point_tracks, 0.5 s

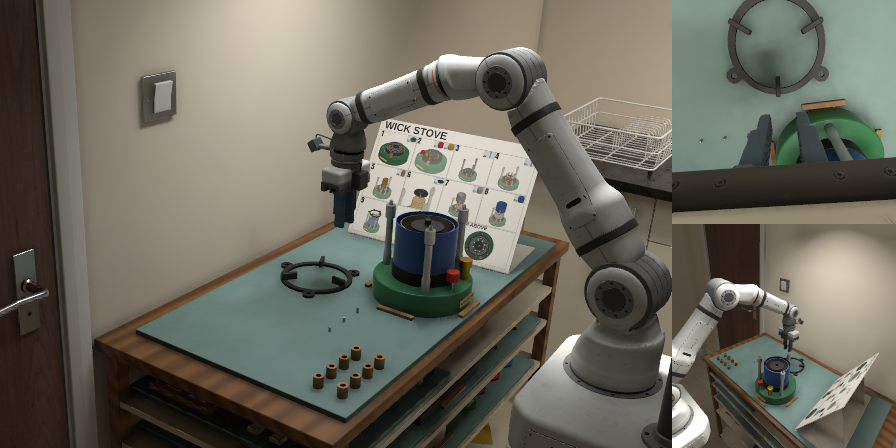R 17 -10 1804, -4 92 38, 58 -29 76, 24. Base. Camera 815, 5 -93 -36
0: (345.6, 163.8, 1.758)
1: (337.1, 221.3, 1.787)
2: (349.2, 215.4, 1.821)
base: (0.000, 0.000, 0.000)

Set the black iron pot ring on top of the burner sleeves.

0: (338.6, 207.2, 1.793)
1: (329.4, 262.8, 1.822)
2: (342.4, 256.7, 1.854)
